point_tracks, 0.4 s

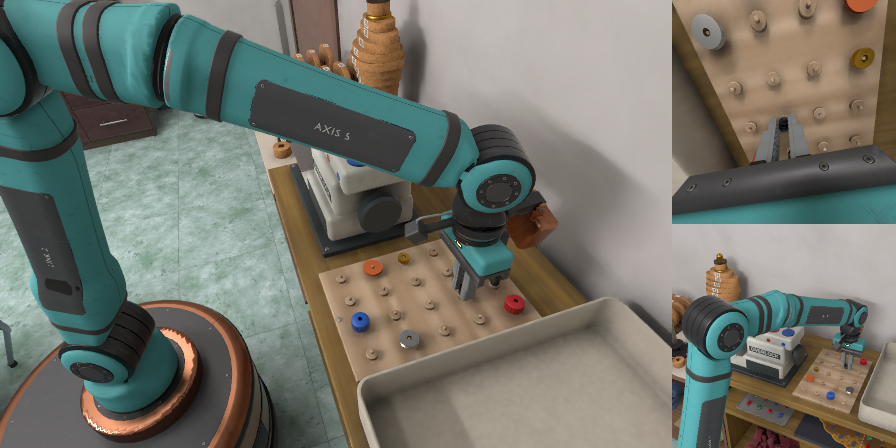R 201 99 620, 8 74 67, -29 -63 72, 13. Camera 530, -8 -73 -67
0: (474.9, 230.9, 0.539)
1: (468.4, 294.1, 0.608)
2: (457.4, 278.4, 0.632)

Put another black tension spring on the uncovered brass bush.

0: (476.4, 224.8, 0.532)
1: (467.2, 286.2, 0.606)
2: (460.5, 276.8, 0.620)
